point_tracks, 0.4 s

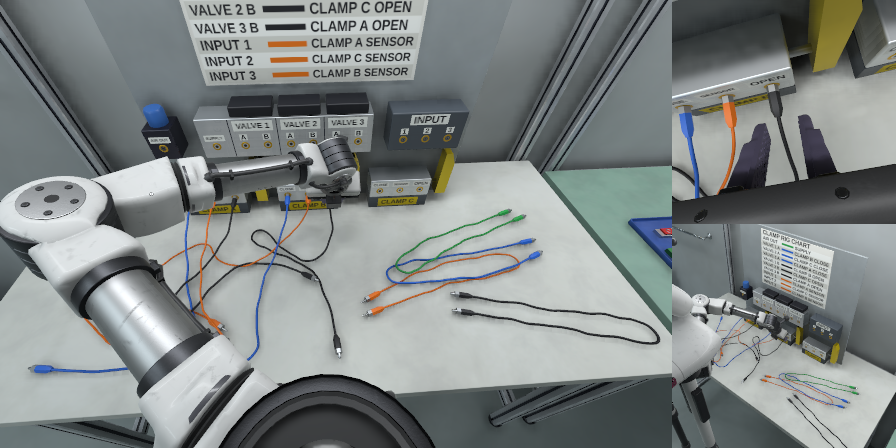R -9 -63 739, -3 20 98, 100 -4 4, 29. Base. Head -4 48. Camera 602, 0 -67 -74
0: (332.2, 180.7, 0.622)
1: (321.2, 197.5, 0.738)
2: (341.0, 196.8, 0.740)
base: (0.000, 0.000, 0.000)
head: (-0.070, 0.838)

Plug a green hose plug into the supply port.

0: (375.3, 183.5, 0.594)
1: (364.0, 199.2, 0.714)
2: (384.5, 202.3, 0.707)
